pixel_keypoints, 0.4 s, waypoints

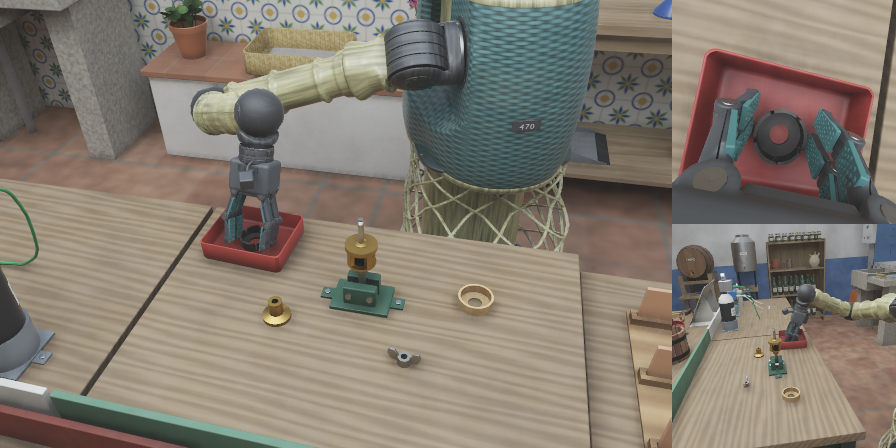R -160 21 1156, -11 94 31, -92 -21 32, 62. Camera 754, -4 -79 -62

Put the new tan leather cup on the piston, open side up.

R418414492438514489391498495
